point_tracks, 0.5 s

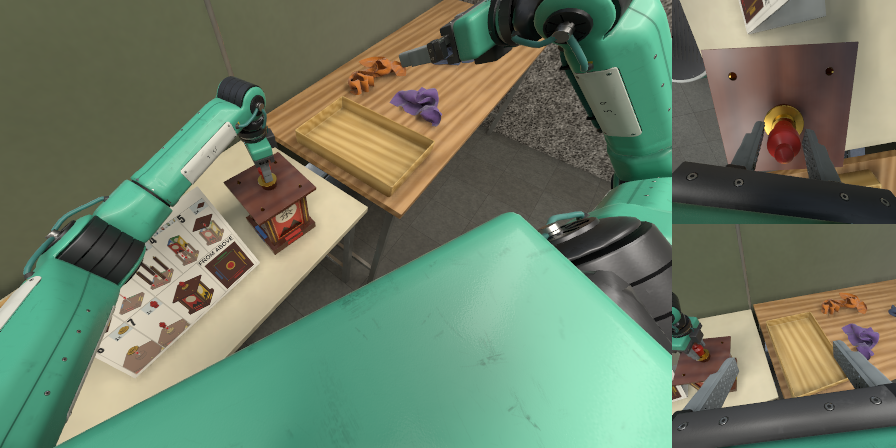R 159 -295 433, -40 -35 85, 79 -60 12, 110. L -190 -141 722, -1 53 85, -47 -75 46, 44. Base. Camera 801, 0 -54 -84
0: (504.4, 15.1, 0.331)
1: (403.8, 59.6, 0.425)
2: (464.4, 17.6, 0.441)
10: (252.1, 133.7, 0.620)
11: (259.5, 162.1, 0.737)
12: (267.9, 178.2, 0.708)
base: (0.000, 0.000, 0.000)

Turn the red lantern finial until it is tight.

0: (504.3, 15.0, 0.331)
1: (403.7, 59.6, 0.425)
2: (464.3, 17.6, 0.441)
10: (252.3, 133.9, 0.620)
11: (262.4, 167.2, 0.728)
12: (265.1, 172.6, 0.718)
